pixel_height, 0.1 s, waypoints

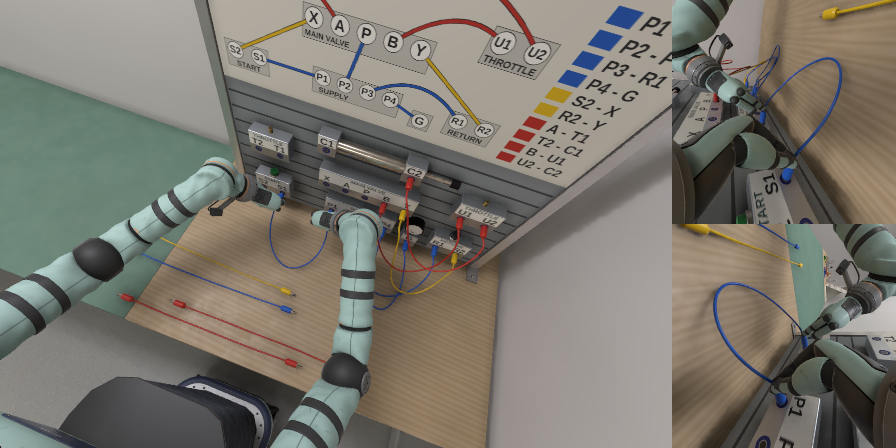R 55 718 420, 21 83 51, -95 5 31, 0, tips 12 35 106, 15 40 105, 6 38 53. L -83 718 467, 14 84 53, -94 -5 33, 0, tips 13 -35 106, 15 -41 105, 6 -37 53. Base. Camera 809, 9 86 50, 99 -11 0

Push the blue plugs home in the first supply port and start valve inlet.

R328217088500501500500t503523491i503481491m500500500 L277199087500500500500t503468484i506527484m500499499 B500501500
